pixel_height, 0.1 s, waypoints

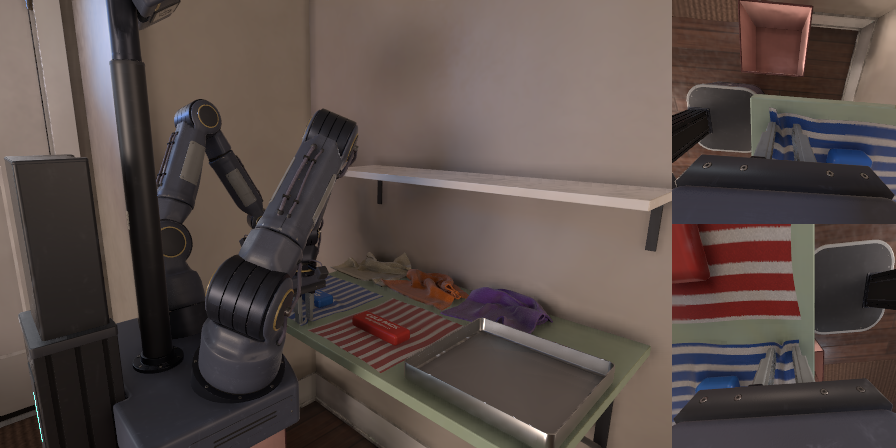R -86 476 1027, 0 100 0, -76 0 -66, 23. L -217 476 1182, 0 100 0, 76 0 65, 23. Base. Camera 489, 0 22 98, 100 1 0

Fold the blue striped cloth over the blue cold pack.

R303316011500500500499 L263294011501500500499 B500501500
